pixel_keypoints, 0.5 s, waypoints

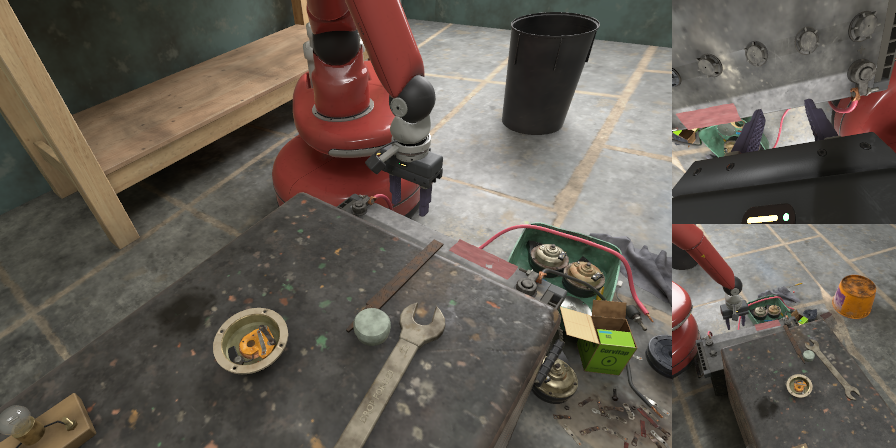R 150 -42 832, 10 75 65, -74 -38 56, 56. Camera 818, -10 -75 -65

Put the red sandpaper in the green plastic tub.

R657439402667531407629505414
